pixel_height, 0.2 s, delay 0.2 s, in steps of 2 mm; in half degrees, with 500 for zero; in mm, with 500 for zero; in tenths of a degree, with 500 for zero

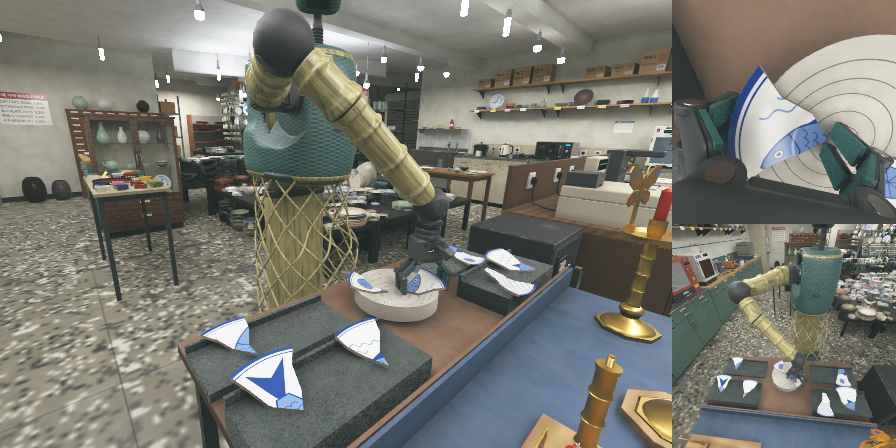R 239 397 771, 0 100 1, -98 0 -21, 107. Base. Camera 1213, 1 28 96, 100 -2 0

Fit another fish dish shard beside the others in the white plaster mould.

R421281417 B500500500
